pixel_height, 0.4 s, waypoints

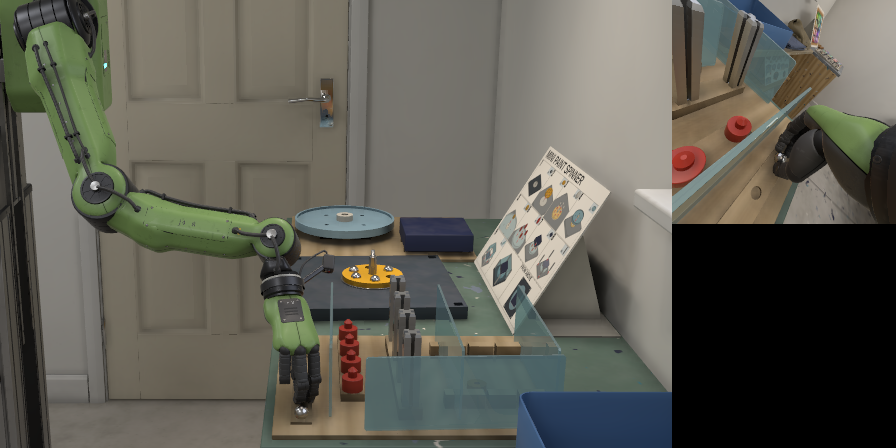R -44 599 1255, 0 100 0, 26 0 -97, 15, tips 15 31 124, 24 61 125, 6 61 126, -10 40 66. Base. Camera 627, 0 27 96, 100 -1 0

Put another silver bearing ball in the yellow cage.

R301389028500500500485t501507499i499498500m500497498r500500497 B500500500
